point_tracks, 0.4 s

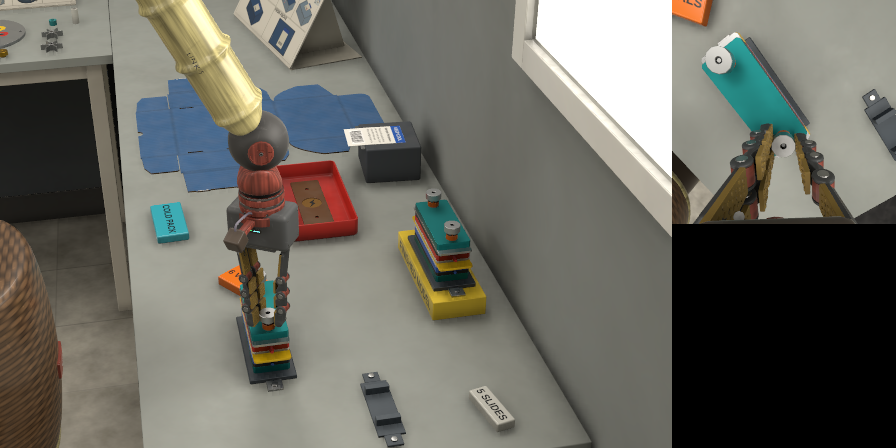R -100 127 1644, 2 86 51, 93 17 -32, 24. Base. Camera 1059, -1 -86 -51
0: (263.1, 239.4, 1.583)
1: (253.4, 306.0, 1.651)
2: (280.8, 311.9, 1.637)
base: (0.000, 0.000, 0.000)

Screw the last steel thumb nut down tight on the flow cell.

0: (262.7, 239.3, 1.582)
1: (264.1, 301.5, 1.660)
2: (269.5, 316.1, 1.627)
